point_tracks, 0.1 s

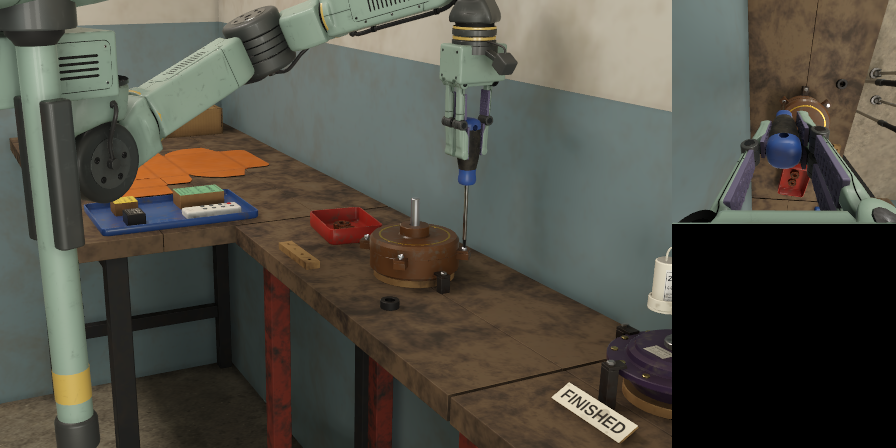R 199 -120 1341, 0 96 30, -87 14 -47, 31. Base. Camera 1282, 0 -96 -28
0: (472.0, 61.4, 1.305)
1: (481.6, 140.8, 1.353)
2: (454.3, 144.2, 1.329)
base: (0.000, 0.000, 0.000)

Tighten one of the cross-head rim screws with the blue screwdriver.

0: (471.5, 62.1, 1.305)
1: (481.2, 143.1, 1.342)
2: (453.5, 143.2, 1.340)
